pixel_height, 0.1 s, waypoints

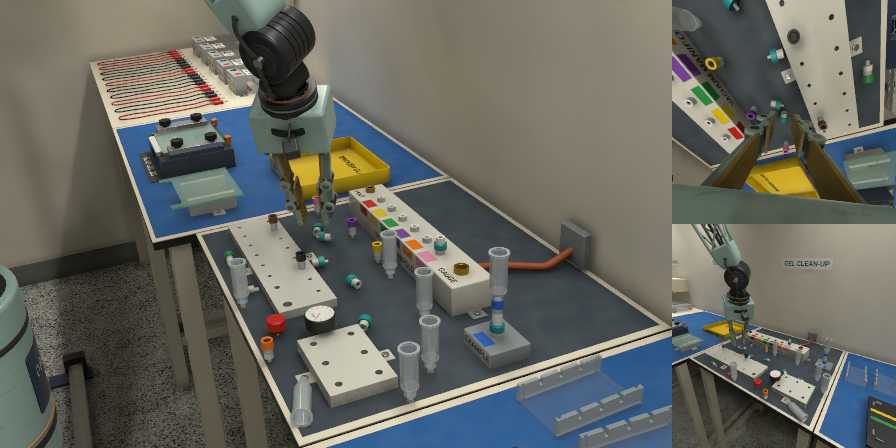R -78 542 1184, 6 94 34, -98 0 18, 32. Base. Camera 600, -3 44 90, 100 7 0

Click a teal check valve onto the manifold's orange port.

R314219035 B500500500
